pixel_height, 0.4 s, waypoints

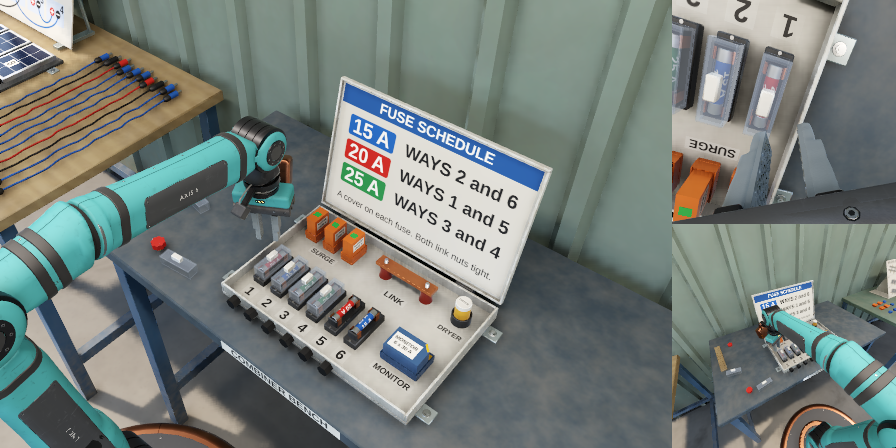R -149 945 941, 0 100 -1, -98 0 17, 24. Camera 1032, -1 70 71, 100 1 0

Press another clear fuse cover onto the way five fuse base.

R213191086501435500500
